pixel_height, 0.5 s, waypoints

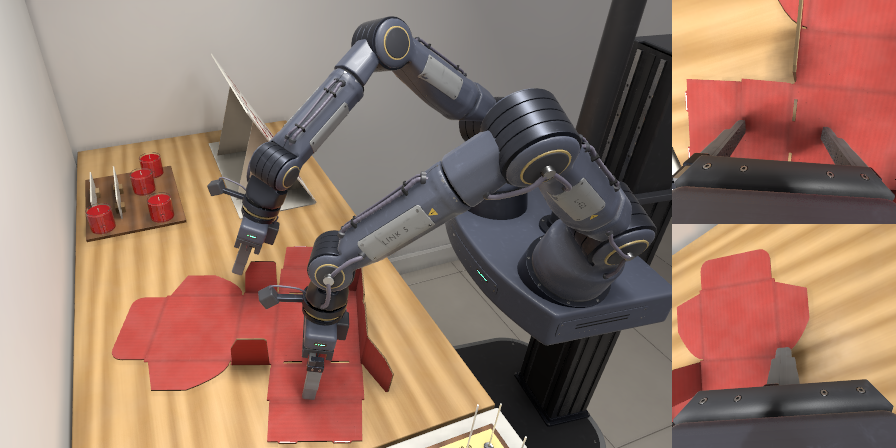R -184 666 799, -36 93 -12, -2 12 99, 0. L -40 710 602, -17 99 -1, -1 1 100, 109. Base. Camera 726, 0 58 82, 100 0 0

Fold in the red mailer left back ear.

R256255086500500500500 L310368001495500500501 B500500500
